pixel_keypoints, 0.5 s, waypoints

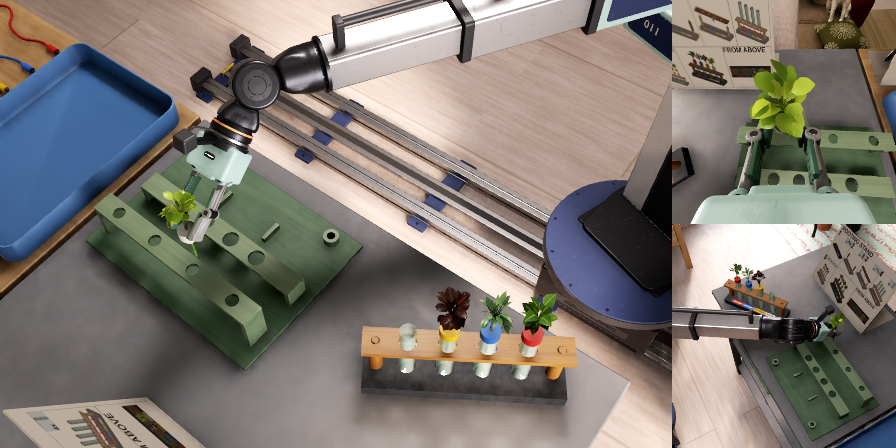R -218 2 1150, -44 89 13, -81 -46 36, 27. Base. Camera 1164, -5 -56 -83

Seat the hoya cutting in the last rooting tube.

R495420437483550435469545424 B500500500
